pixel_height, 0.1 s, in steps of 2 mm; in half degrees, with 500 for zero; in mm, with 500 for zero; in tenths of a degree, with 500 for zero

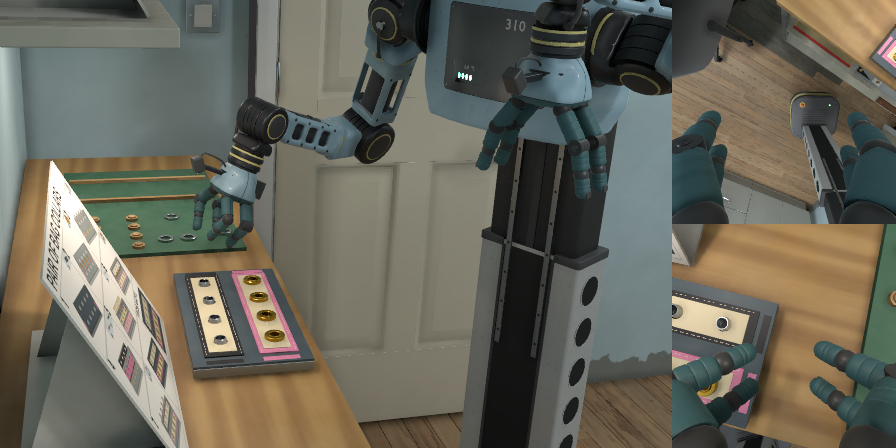R -186 564 1460, -36 91 -22, -49 2 87, 46, tips 19 -30 115, 19 32 118, -19 31 117, -19 -31 116. L 251 285 1007, 0 100 0, -72 0 70, 112, tips 19 66 131, 19 -66 131, -19 -66 131, -19 66 131. Base. Camera 1494, 2 34 94, 100 -5 0

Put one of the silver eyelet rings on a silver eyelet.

R194224463502525500493t500505498i500490495m500490496r500509496 L540169605500500500500 B500500500
